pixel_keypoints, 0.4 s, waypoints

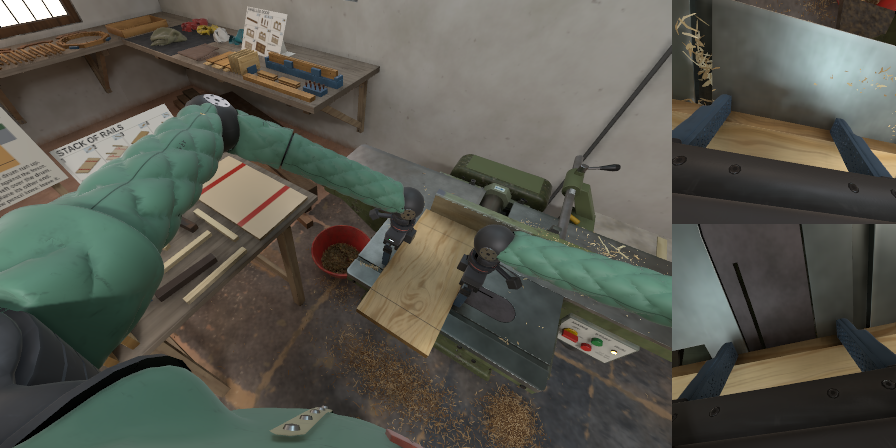R 375 183 803, 1 66 75, -58 61 -53, 110. L 189 81 894, 0 65 76, 58 -61 53, 110. Base. Head 16 49. Camera 1580, 0 -65 -76

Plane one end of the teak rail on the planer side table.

R626545526620556523604603525 L554492517558510514538549515 B500500500 E499499
